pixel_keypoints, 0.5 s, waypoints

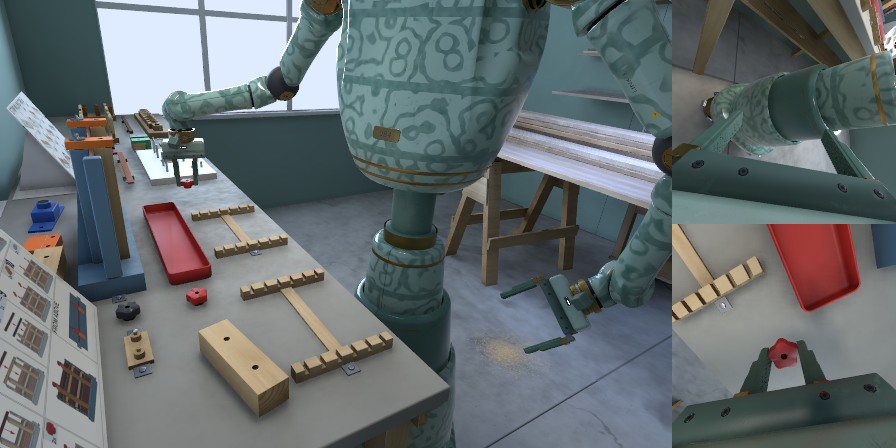R -435 -125 1210, -4 91 41, -95 8 -29, 36. L 388 207 879, -77 45 45, -21 -85 49, 110. Base. Camera 1258, 4 -92 -39

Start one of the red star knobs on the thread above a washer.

R310309403321377412314379412 L738612500 B500500500
